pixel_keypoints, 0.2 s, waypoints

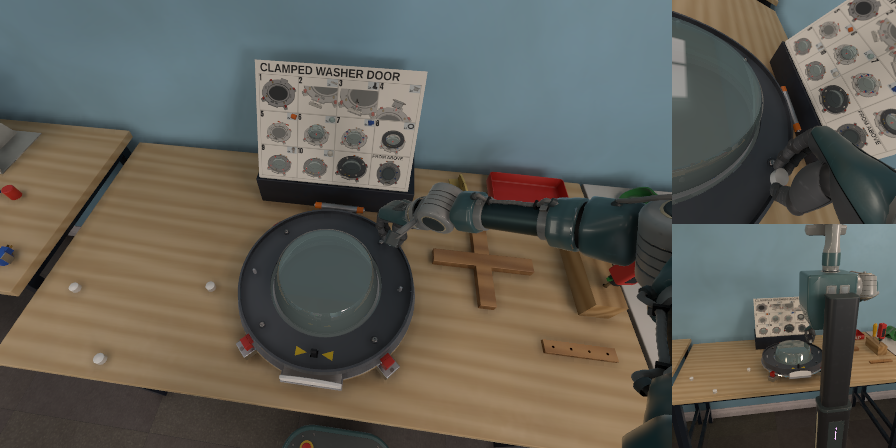R 135 36 803, 8 62 78, -58 -61 54, 15, tips 15 31 124, 24 60 125, 6 61 125, -10 43 56, -22 42 51. Base. Camera 1605, 0 -57 -82

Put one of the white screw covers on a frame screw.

R553465517550513528544505516t501512497i499495498m500493497r500500500l500500500 B500500500
